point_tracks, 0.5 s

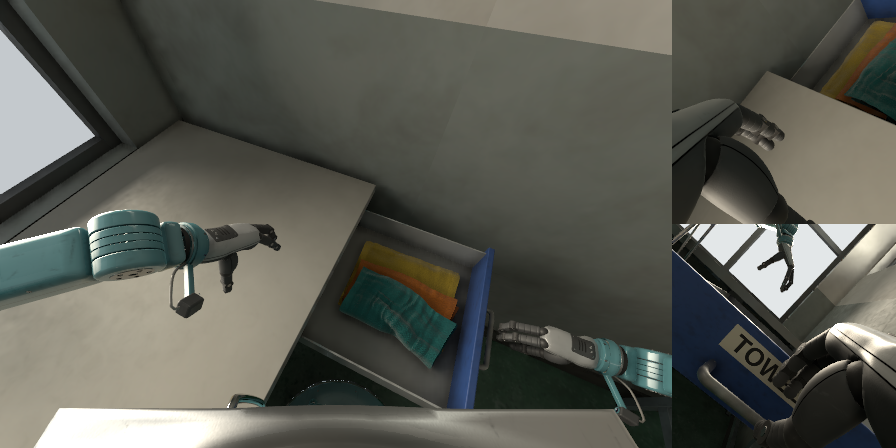R 388 261 576, -55 26 80, -72 -62 -30, 35, tips 15 21 124, 21 72 125, 4 71 125. L -162 79 500, 0 58 82, -63 63 -45, 96, tips 15 12 123, 22 -105 124, 4 -106 125. Base. Head 0 55. Camera 1307, 0 -57 -82
0: (578.7, 346.9, 0.481)
1: (515.2, 346.1, 0.585)
2: (502.3, 334.1, 0.568)
3: (0.015, 0.021, 0.124)
4: (0.021, 0.072, 0.125)
5: (0.004, 0.071, 0.125)
10: (230.7, 229.2, 0.402)
11: (226.7, 286.1, 0.474)
12: (273.3, 243.6, 0.526)
13: (0.015, 0.012, 0.123)
14: (0.022, -0.105, 0.124)
15: (0.004, -0.106, 0.125)
base: (0.000, 0.000, 0.000)
head: (0.001, 0.959)

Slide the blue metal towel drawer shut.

0: (552.6, 346.5, 0.518)
1: (493.5, 342.7, 0.619)
2: (484.3, 333.3, 0.602)
3: (0.015, 0.028, 0.124)
4: (0.021, 0.067, 0.125)
5: (0.004, 0.067, 0.125)
10: (230.6, 229.1, 0.402)
11: (226.6, 285.9, 0.474)
12: (273.3, 243.5, 0.526)
13: (0.015, 0.013, 0.123)
14: (0.022, -0.106, 0.125)
head: (0.003, 0.957)
